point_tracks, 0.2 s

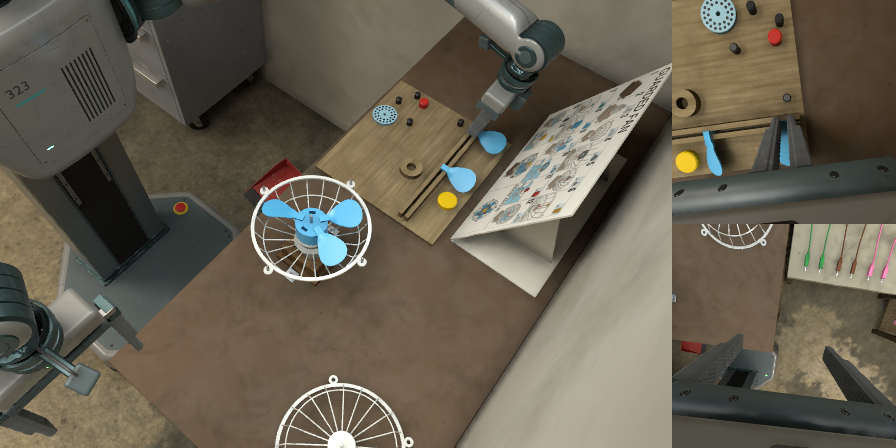R -315 203 697, -3 49 87, -63 67 -40, 128. L 306 -209 1175, -17 38 91, 62 -67 40, 11. Base. Camera 952, 3 -49 -87
0: (49.9, 354.9, 0.592)
1: (134.5, 337.7, 0.726)
2: (40.9, 428.0, 0.667)
10: (500.8, 93.5, 1.066)
11: (479.7, 122.4, 1.181)
12: (472.2, 131.1, 1.169)
base: (0.000, 0.000, 0.000)

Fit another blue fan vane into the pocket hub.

0: (49.8, 354.9, 0.592)
1: (134.5, 337.7, 0.726)
2: (40.9, 428.0, 0.667)
10: (500.9, 93.6, 1.066)
11: (479.4, 122.8, 1.181)
12: (472.7, 130.8, 1.170)
